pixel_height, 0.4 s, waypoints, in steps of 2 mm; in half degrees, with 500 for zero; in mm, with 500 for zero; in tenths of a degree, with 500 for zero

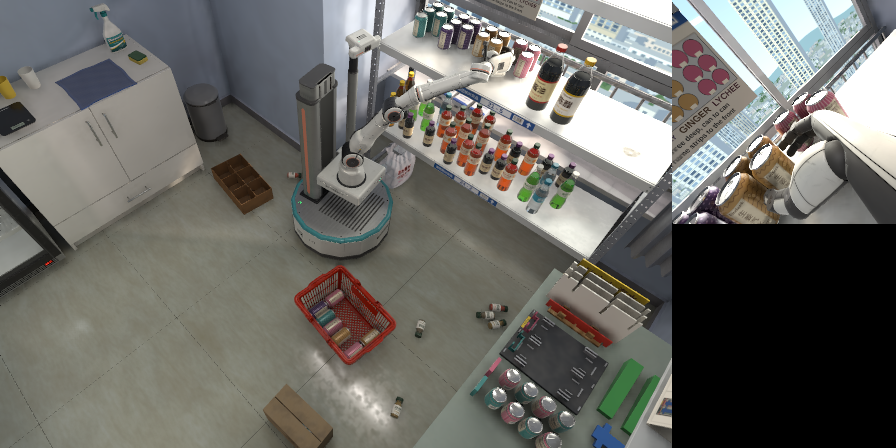R 778 1186 1907, 2 26 97, 100 1 -2, 73, tips 22 19 177, 34 112 178, 9 114 178, -14 60 81, -32 59 74. Base. Camera 2333, 0 81 59, 100 -1 0

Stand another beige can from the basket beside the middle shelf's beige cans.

R492060593500500500502t500500500i500502500m500501500r501497511l502497510
